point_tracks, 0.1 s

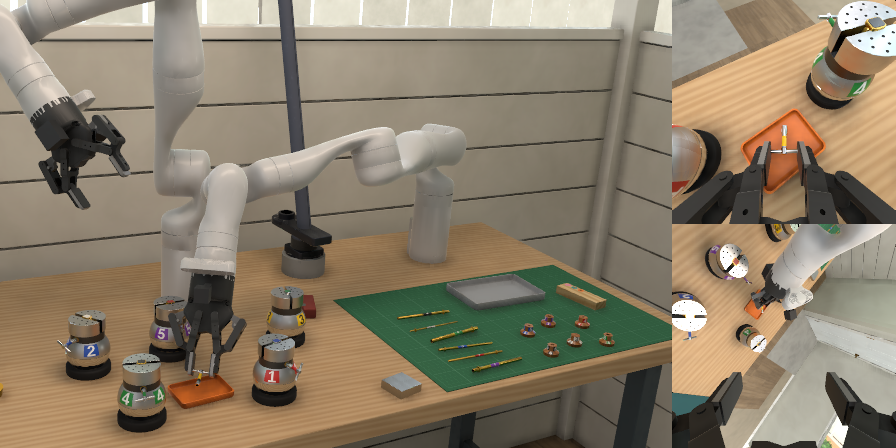R -372 -60 1380, 57 82 -6, 77 -55 -30, 85. L -223 230 1454, -8 96 -28, -100 -8 3, 29. Camera 747, 6 -95 -32
0: (59.6, 123.4, 1.387)
1: (78.5, 203.5, 1.396)
2: (124.2, 166.0, 1.364)
10: (210.3, 290.2, 1.487)
11: (187.3, 359.1, 1.454)
12: (216.1, 361.4, 1.453)

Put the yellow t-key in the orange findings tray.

0: (59.8, 123.5, 1.387)
1: (78.6, 203.6, 1.396)
2: (124.3, 166.1, 1.364)
10: (210.3, 292.6, 1.488)
11: (189.6, 361.7, 1.456)
12: (213.8, 363.7, 1.455)
